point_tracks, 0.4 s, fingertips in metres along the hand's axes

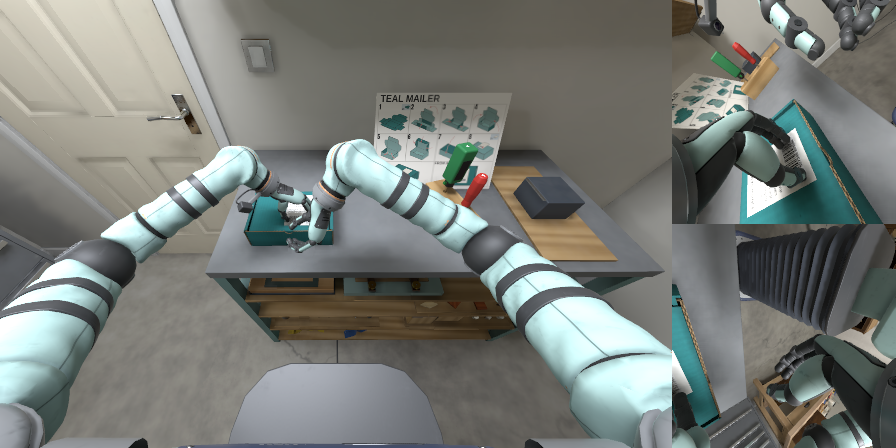R -93 21 493, -78 17 60, 8 98 -17, 17, tips 13 24 104, 18 54 105, 3 55 105. L -107 -18 614, 0 63 78, -98 14 -11, 40, tips 12 -13 105, 18 -65 105, 3 -65 105. Base. Head 0 46. Camera 547, 0 -63 -78
0: (335.3, 223.3, 0.421)
1: (292.4, 224.3, 0.496)
2: (293.2, 241.1, 0.490)
3 thumb: (0.013, 0.024, 0.104)
4 index: (0.018, 0.054, 0.105)
5 middle: (0.003, 0.055, 0.105)
10: (288.9, 182.7, 0.521)
11: (285.0, 218.0, 0.610)
12: (306.8, 214.9, 0.617)
13 thumb: (0.012, -0.013, 0.105)
14 index: (0.018, -0.065, 0.105)
15 middle: (0.003, -0.065, 0.105)
base: (0.000, 0.000, 0.000)
head: (0.001, 0.803)

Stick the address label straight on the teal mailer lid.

0: (335.0, 223.2, 0.421)
1: (292.1, 224.1, 0.497)
2: (292.9, 241.1, 0.490)
3 thumb: (0.013, 0.025, 0.104)
4 index: (0.018, 0.055, 0.105)
10: (278.7, 181.8, 0.519)
11: (276.3, 217.4, 0.608)
12: (298.3, 214.3, 0.615)
14 index: (0.018, -0.066, 0.105)
15 middle: (0.003, -0.066, 0.105)
head: (0.003, 0.803)
